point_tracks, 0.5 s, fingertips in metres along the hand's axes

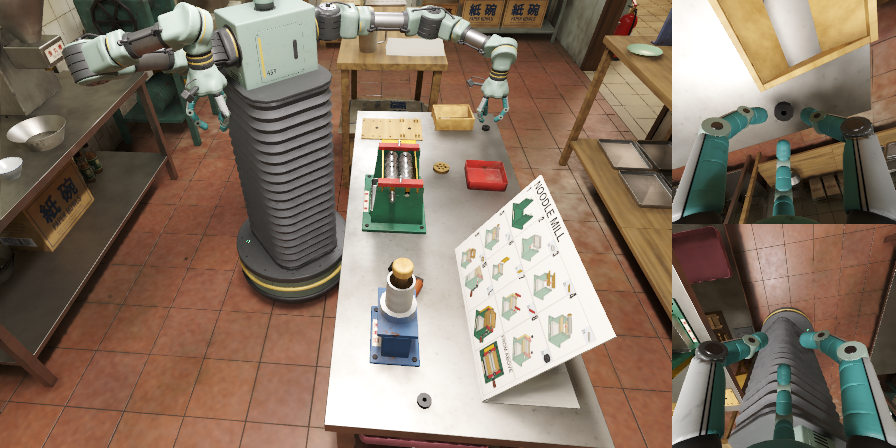R -308 -262 1070, 3 72 69, -73 -46 51, 42, tips 0 -29 146, 25 15 147, -25 15 146. L 568 -402 1552, 3 72 69, -6 -69 72, 44, tips 0 30 147, 26 -15 147, -26 -15 147. Base. Camera 853, -3 -72 -69
0: (203.9, 76.3, 0.988)
1: (222.5, 125.4, 1.055)
2: (208.3, 117.3, 1.086)
3 thumb: (0.000, -0.029, 0.146)
4 index: (0.025, 0.015, 0.147)
5 middle: (-0.025, 0.015, 0.146)
10: (494.8, 84.7, 1.469)
11: (484.3, 111.1, 1.575)
12: (490.0, 119.6, 1.529)
13 thumb: (0.000, 0.030, 0.147)
14 index: (0.026, -0.015, 0.147)
15 middle: (-0.026, -0.015, 0.147)
base: (0.000, 0.000, 0.000)

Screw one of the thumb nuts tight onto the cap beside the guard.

0: (204.0, 76.3, 0.988)
1: (222.6, 125.4, 1.055)
2: (208.5, 117.4, 1.086)
3 thumb: (0.000, -0.030, 0.146)
10: (492.1, 95.7, 1.497)
11: (481.9, 120.8, 1.603)
12: (487.4, 129.6, 1.557)
13 thumb: (0.000, 0.030, 0.146)
15 middle: (-0.026, -0.016, 0.147)
